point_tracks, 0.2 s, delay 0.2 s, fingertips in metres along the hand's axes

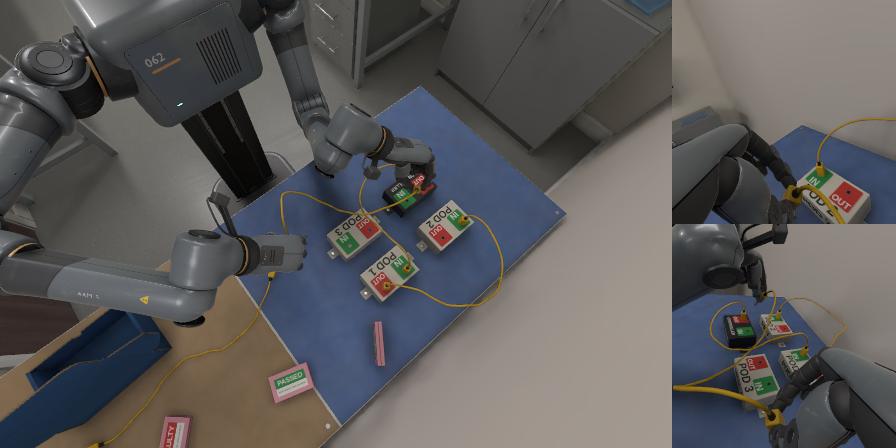R -96 40 637, -3 -1 100, 99 10 3, 2, tips 15 33 123, 24 58 125, 6 45 63, -14 43 56. L 181 -87 682, 28 58 76, -93 36 6, 0, tips 13 -35 122, 24 -58 124, 6 -45 63, -14 -43 56. Base. Camera 800, -1 -33 -94
0: (280.6, 247.0, 0.517)
1: (283.6, 241.6, 0.637)
2: (294.2, 242.6, 0.637)
3 thumb: (0.015, 0.033, 0.123)
4 index: (0.024, 0.058, 0.125)
5 middle: (0.006, 0.045, 0.063)
6 ring: (-0.014, 0.043, 0.056)
10: (411.4, 142.0, 0.591)
11: (411.7, 185.9, 0.683)
12: (420.3, 182.5, 0.682)
13 thumb: (0.013, -0.035, 0.122)
14 index: (0.024, -0.058, 0.124)
15 middle: (0.006, -0.045, 0.063)
16 ring: (-0.014, -0.043, 0.056)
base: (0.000, 0.000, 0.000)

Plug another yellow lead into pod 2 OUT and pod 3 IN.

0: (320.9, 255.6, 0.534)
1: (319.4, 236.7, 0.650)
2: (328.4, 239.4, 0.651)
3 thumb: (0.020, 0.055, 0.115)
4 index: (0.022, 0.036, 0.114)
5 middle: (0.006, 0.045, 0.064)
6 ring: (-0.014, 0.043, 0.057)
10: (436.1, 157.1, 0.605)
11: (435.7, 205.2, 0.680)
12: (443.2, 201.2, 0.683)
13 thumb: (0.020, -0.057, 0.114)
14 index: (0.023, -0.036, 0.114)
